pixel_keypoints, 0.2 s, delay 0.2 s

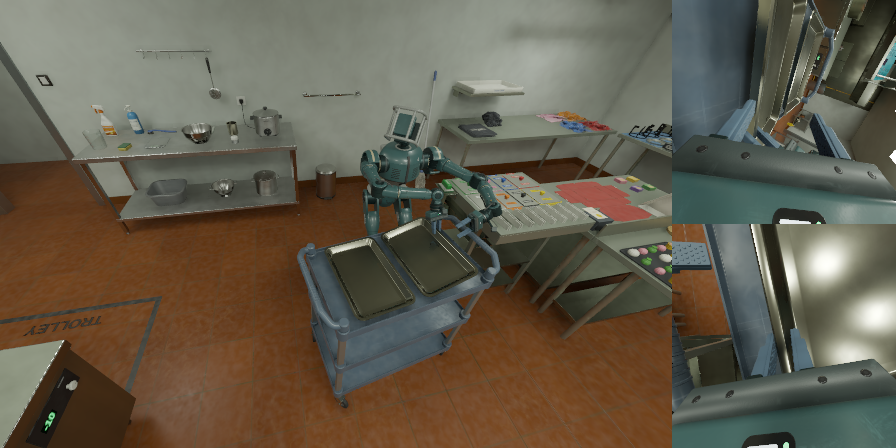R 555 39 1469, 12 93 33, -93 22 -29, 20. L 633 35 1363, -85 52 3, -39 -59 -71, 77. Base. Camera 1882, 3 -76 -64

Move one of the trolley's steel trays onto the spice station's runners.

R594470468599499470597501475 L642491500 B500500500
